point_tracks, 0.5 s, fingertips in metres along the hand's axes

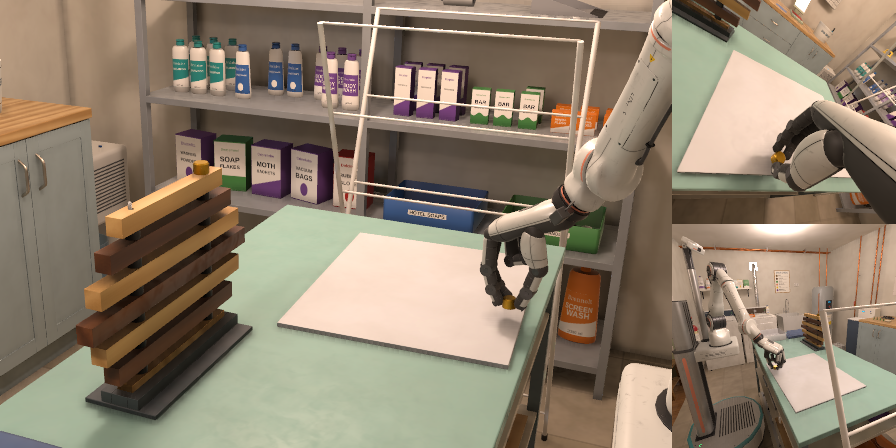R 303 125 1440, -3 94 35, -73 -26 63, 14, tips 21 44 176, 34 81 178, 9 78 178, -14 58 81, -31 59 74. Base. Camera 664, 2 -94 -34
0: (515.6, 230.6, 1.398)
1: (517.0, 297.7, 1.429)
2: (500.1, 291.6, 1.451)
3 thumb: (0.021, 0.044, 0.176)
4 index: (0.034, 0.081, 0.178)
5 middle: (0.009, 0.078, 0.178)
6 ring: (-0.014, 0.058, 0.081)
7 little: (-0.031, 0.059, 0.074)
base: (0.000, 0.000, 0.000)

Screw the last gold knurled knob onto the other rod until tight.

0: (484.7, 184.7, 1.346)
1: (483.6, 254.0, 1.382)
2: (472.8, 251.1, 1.393)
3 thumb: (0.023, 0.062, 0.171)
4 index: (0.032, 0.070, 0.174)
5 middle: (0.009, 0.070, 0.174)
6 ring: (-0.014, 0.060, 0.080)
7 little: (-0.031, 0.059, 0.072)
